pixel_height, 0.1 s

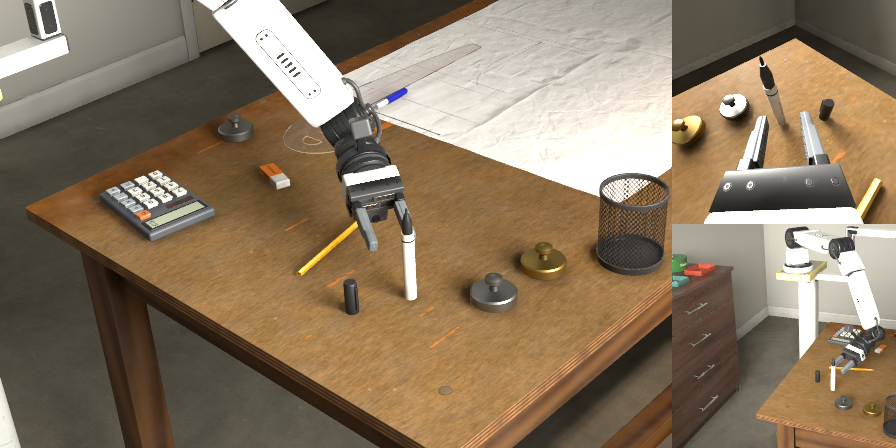R 11 709 1148, 24 37 -90, -97 1 -25, 36. Camera 777, -4 51 86, 100 8 0

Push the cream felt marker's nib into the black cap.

R358246057515501504500
